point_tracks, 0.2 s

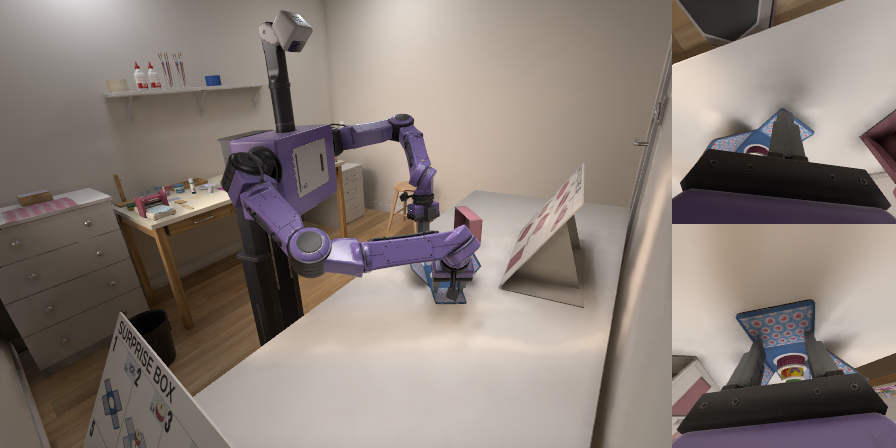R 309 173 924, 15 61 78, -99 4 15, 55. L 295 49 1123, 9 95 29, 92 -19 34, 0. Camera 552, -9 -92 -37
0: (452.1, 263.4, 0.831)
1: (460.8, 285.4, 0.919)
2: (432.5, 285.8, 0.930)
10: (422.2, 203.0, 1.089)
11: (425.2, 237.0, 1.127)
12: (420.3, 238.2, 1.120)

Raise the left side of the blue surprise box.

0: (451.8, 265.8, 0.834)
1: (460.5, 287.6, 0.922)
2: (432.1, 287.9, 0.933)
10: (430.0, 208.5, 1.099)
11: (431.6, 240.5, 1.149)
12: (427.3, 242.2, 1.140)
